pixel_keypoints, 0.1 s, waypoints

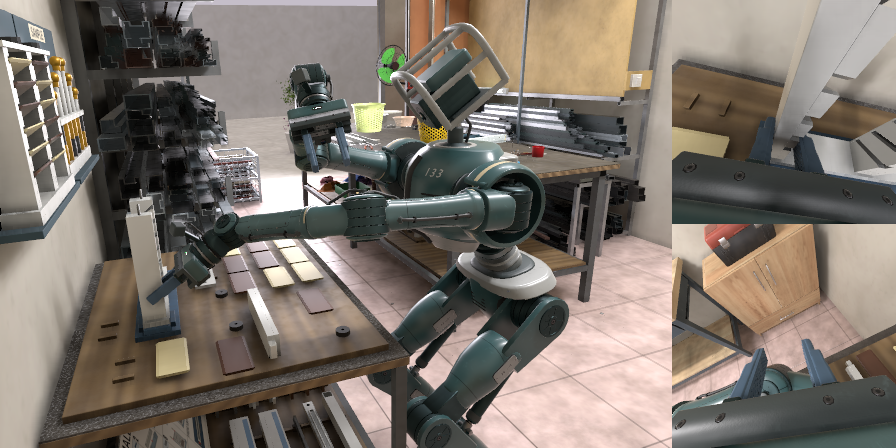R -10 -111 860, 21 83 -52, -98 22 -5, 45. L -379 147 1022, -76 64 -8, -33 -28 90, 23. Base. Camera 532, -3 -95 -30

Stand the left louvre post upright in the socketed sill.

R480331499511399500475410500 L363549500319601495319609506 B500500500
